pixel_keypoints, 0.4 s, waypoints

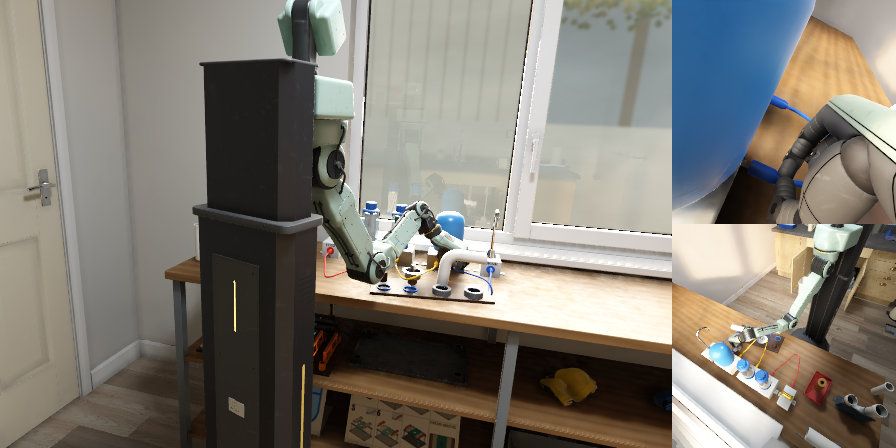R 429 170 1602, 10 92 38, 93 5 -37, 0, tips 23 47 128, 25 61 131, 9 55 74, -14 52 66. Base. Camera 542, 4 -97 -23

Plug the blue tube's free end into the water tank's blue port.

R617524503t504526482i506475479m500499502r500500501 B500500500
